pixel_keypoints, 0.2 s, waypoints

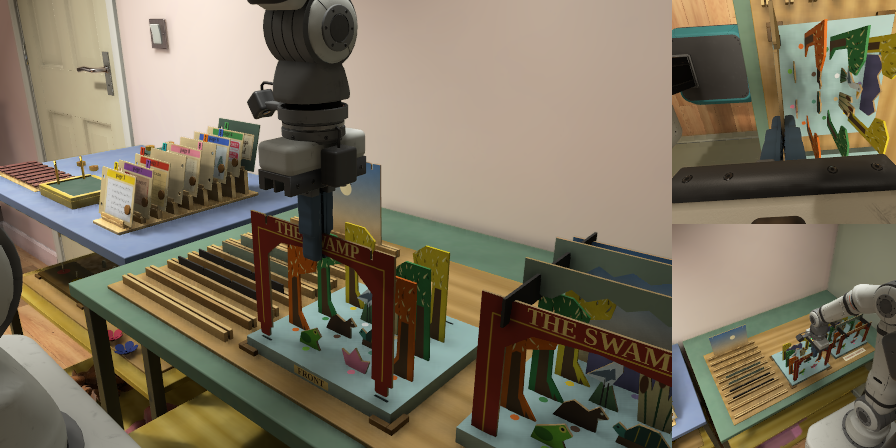R -20 25 622, 1 94 35, 68 -26 69, 2. Base. Camera 411, -1 -94 -34

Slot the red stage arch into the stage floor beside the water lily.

R477372501473540504485533499
